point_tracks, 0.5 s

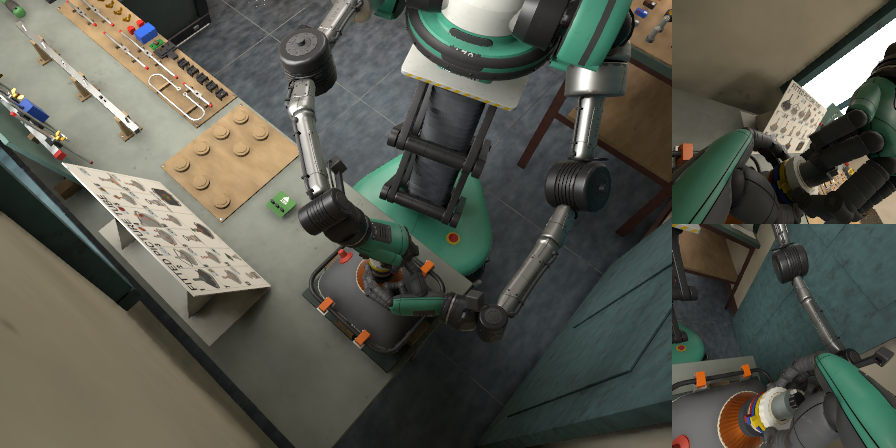R 88 56 961, 0 45 89, 100 -1 0, 46, tips 15 16 124, 24 77 125, 6 77 125, -10 40 66, -21 39 60. L 92 75 985, -46 -75 47, 87 -50 4, 45, tips 15 -18 124, 24 -77 126, 7 -78 125, -10 -43 56, -22 -42 50. Base. Camera 1152, 0 -44 -90
0: (387.9, 223.8, 0.854)
1: (364.6, 253.1, 0.961)
2: (400.0, 252.8, 0.961)
3: (0.015, 0.016, 0.124)
4: (0.024, 0.077, 0.125)
5: (0.006, 0.077, 0.125)
6: (-0.010, 0.040, 0.066)
7: (-0.021, 0.039, 0.060)
10: (416.5, 315.1, 0.929)
11: (397.7, 253.8, 0.986)
12: (368.5, 270.8, 0.984)
13: (0.015, -0.018, 0.124)
14: (0.024, -0.077, 0.126)
15: (0.007, -0.078, 0.125)
16: (-0.010, -0.043, 0.056)
17: (-0.022, -0.042, 0.050)
base: (0.000, 0.000, 0.000)

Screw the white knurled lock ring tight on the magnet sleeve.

0: (387.7, 223.7, 0.854)
1: (372.0, 245.1, 0.968)
2: (392.3, 260.8, 0.954)
3: (0.017, 0.034, 0.121)
4: (0.023, 0.068, 0.124)
5: (0.006, 0.069, 0.123)
6: (-0.010, 0.040, 0.063)
7: (-0.020, 0.039, 0.056)
10: (416.7, 315.1, 0.929)
11: (394.5, 255.8, 0.987)
12: (372.1, 268.9, 0.985)
13: (0.017, -0.036, 0.121)
14: (0.023, -0.069, 0.124)
15: (0.006, -0.066, 0.122)
17: (-0.021, -0.041, 0.051)
